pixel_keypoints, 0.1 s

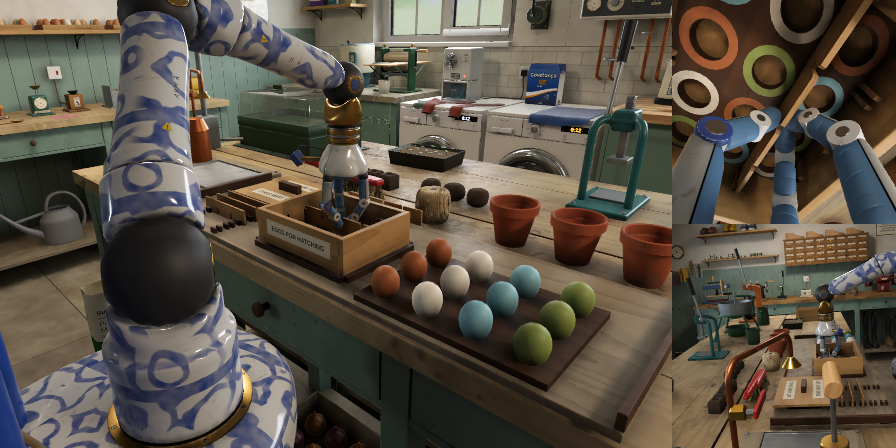R 14 -8 920, 1 94 35, 72 -25 65, 1, tips 0 -11 146, 6 4 146, -6 5 145. Base. Camera 386, -2 -93 -36

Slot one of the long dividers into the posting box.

R506400500501495498511490502t500498500i502501500m498501500 B500500500
